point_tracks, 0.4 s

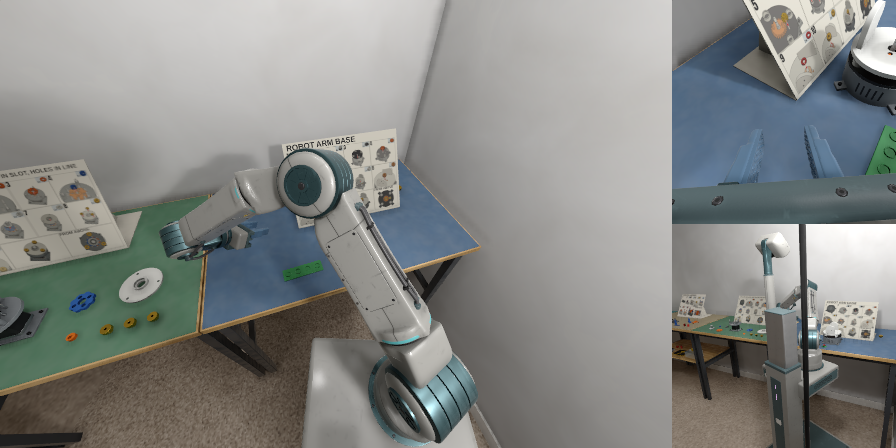R -237 13 689, 44 -10 89, 84 40 -37, 40. Base. Head 2 48. Camera 643, 0 -67 -74
0: (223.2, 232.4, 0.582)
1: (251.1, 223.1, 0.700)
2: (264.8, 231.1, 0.678)
base: (0.000, 0.000, 0.000)
head: (0.035, 0.837)

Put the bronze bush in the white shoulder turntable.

0: (198.7, 243.4, 0.599)
1: (221.3, 231.0, 0.720)
2: (237.7, 235.2, 0.708)
head: (0.034, 0.835)
